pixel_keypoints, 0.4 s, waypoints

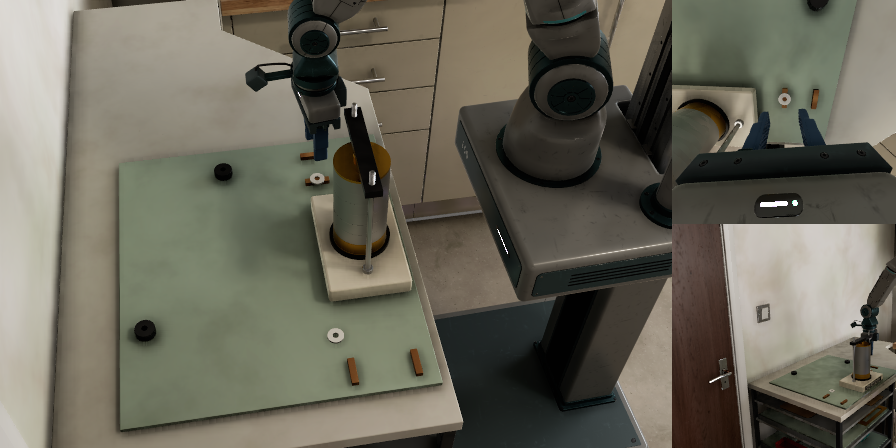R -31 -128 1362, 0 65 76, -29 -73 62, 39. Base. Camera 1059, 0 -65 -76

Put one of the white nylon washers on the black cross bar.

R479344544484444541476406541 B500500500
